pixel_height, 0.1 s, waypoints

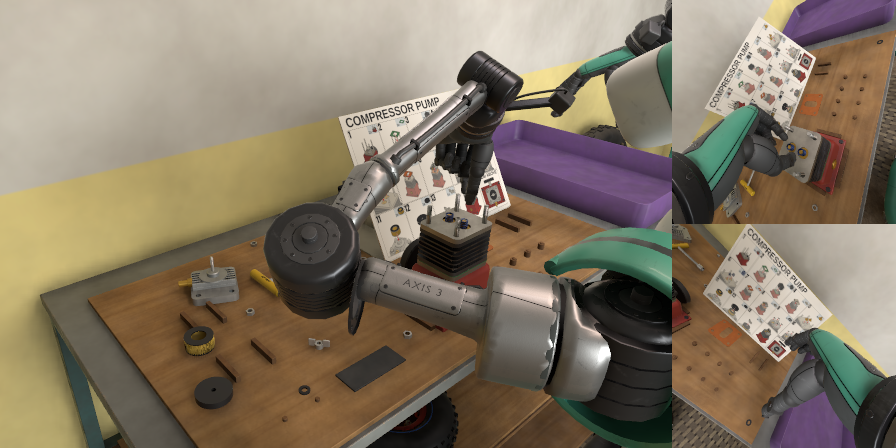R 478 292 1019, -1 100 0, -77 0 64, 96, tips 15 -12 123, 20 106 124, 4 104 126, -13 106 122, -28 104 102. L 210 350 799, -1 100 0, -4 0 -100, 11, tips 15 -28 124, 15 -65 125, 7 -43 74, -10 -40 66, -21 -39 59. Base. Camera 578, 0 46 89, 100 -1 0

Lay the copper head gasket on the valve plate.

R587115286500500500476t500500501i495500500m502439455r502434459l507437484 L467190227500499500501t500501500i500499501m500500500r500500499l500500500 B500500500
